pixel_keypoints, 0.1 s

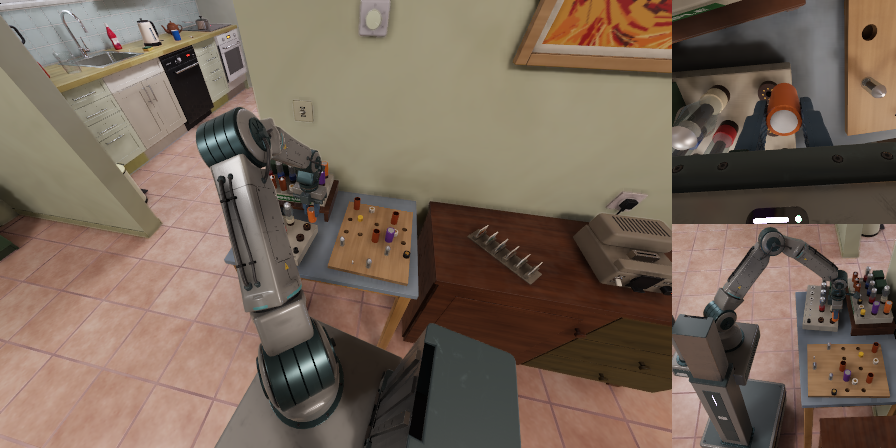R -91 -45 914, 0 68 73, 94 26 -24, 31. Base. Head -67 47. Camera 772, 0 -68 -73

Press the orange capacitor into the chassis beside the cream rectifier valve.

R467446505467482501471484509 B500500500 E500500
